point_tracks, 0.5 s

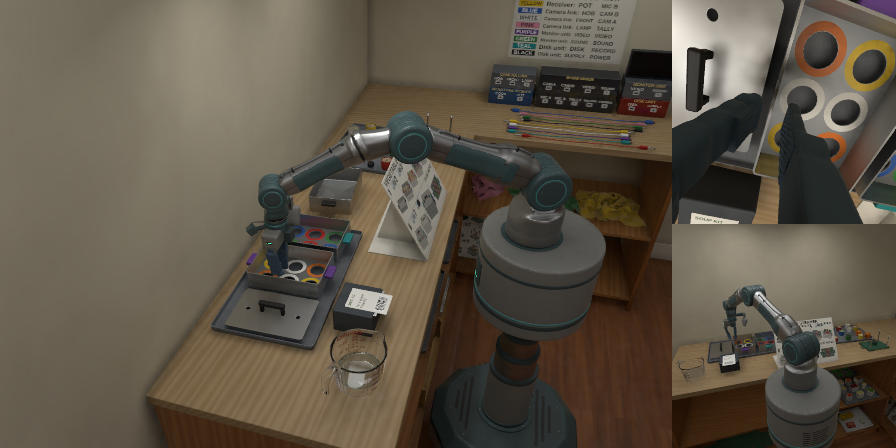R -155 119 1599, 4 81 58, 28 -56 78, 22. Base. Camera 1116, -3 -82 -58
0: (276.5, 230.8, 1.530)
1: (278.1, 269.2, 1.583)
2: (283.4, 260.0, 1.615)
base: (0.000, 0.000, 0.000)

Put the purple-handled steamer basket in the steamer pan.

0: (278.0, 245.8, 1.556)
1: (279.4, 283.2, 1.609)
2: (284.6, 273.9, 1.642)
